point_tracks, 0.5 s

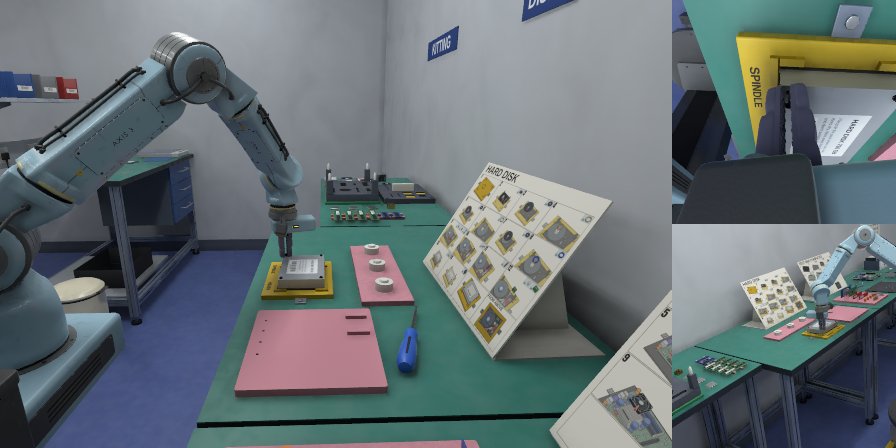R -128 69 989, 0 96 28, 95 -9 29, 5. Base. Camera 1219, 0 -96 -29
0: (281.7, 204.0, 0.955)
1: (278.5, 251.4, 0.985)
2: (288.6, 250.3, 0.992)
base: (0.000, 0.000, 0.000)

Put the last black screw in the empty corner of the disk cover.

0: (282.5, 204.1, 0.957)
1: (281.7, 249.8, 0.998)
2: (286.5, 251.9, 0.984)
